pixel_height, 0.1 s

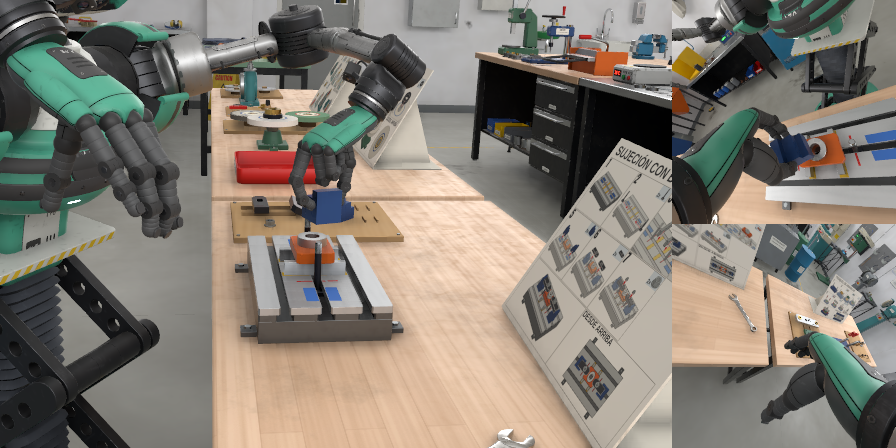R -183 179 656, 0 100 1, 93 0 -36, 96, tips 15 -12 123, 21 106 124, 4 106 125, -13 107 122, -28 104 102. L -8 285 1139, -1 100 1, 88 0 47, 34, tips 15 -21 124, 23 -70 125, 6 -70 125, -10 -43 56, -22 -42 51. Base. Camera 437, 1 27 96, 100 -4 0

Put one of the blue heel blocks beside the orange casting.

R107207258500500500500 L321206152500519499485t504464487i498518494m499517494r500500500l501501500 B500500500
